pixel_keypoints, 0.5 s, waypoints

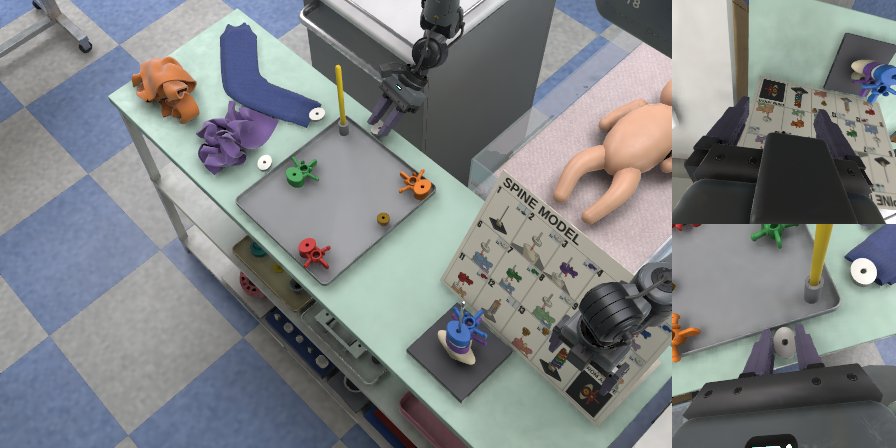R 102 -233 1861, -53 74 43, -58 -68 46, 31. L 409 234 1311, 7 52 85, -68 -60 42, 94. Base. Camera 1504, -7 -52 -85

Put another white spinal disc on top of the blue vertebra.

R572295444556372451542358446 L757665500 B500500500
